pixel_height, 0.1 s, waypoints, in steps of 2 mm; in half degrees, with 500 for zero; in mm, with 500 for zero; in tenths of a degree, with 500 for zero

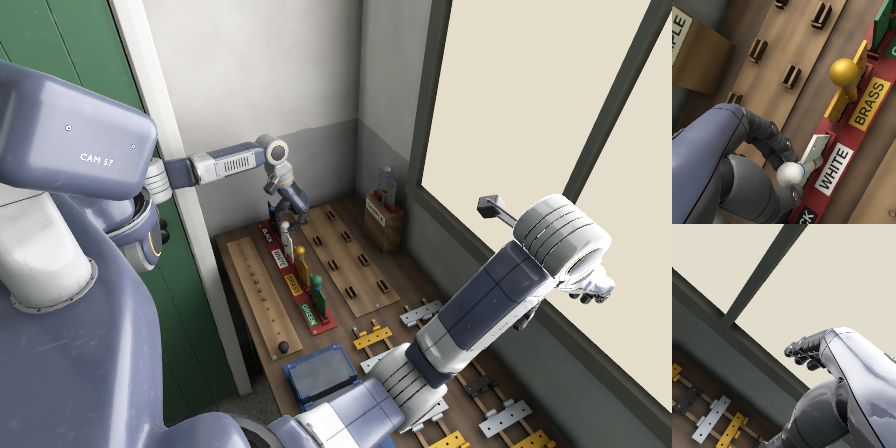R 314 490 377, 0 100 0, 83 0 55, 96, tips 15 -12 123, 21 106 124, 4 106 125, -13 107 122, -28 104 102. L -143 762 869, -41 91 2, -91 -41 4, 18, tips 14 -30 124, 23 -62 125, 6 -63 125, -10 -43 56, -22 -42 51. Base. Camera 1749, 0 66 75, 100 0 0

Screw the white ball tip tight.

R545303629500500500500t500500500 L284223493499598500485t504468486i498515495m499514494r500500500l501500500 B500500500
